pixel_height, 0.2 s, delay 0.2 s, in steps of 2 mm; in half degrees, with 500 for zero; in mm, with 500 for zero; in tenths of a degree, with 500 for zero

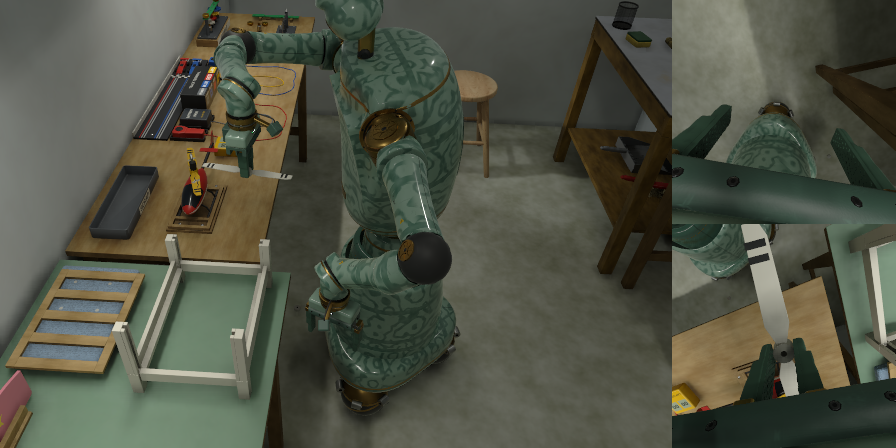R -193 800 1134, 0 100 0, -20 0 -98, 21. L 20 1102 883, 1 100 0, -88 1 47, 110. Base. Camera 1768, 1 65 76, 100 -2 0

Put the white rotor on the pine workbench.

R252198441500504499495 L333334333 B500500500
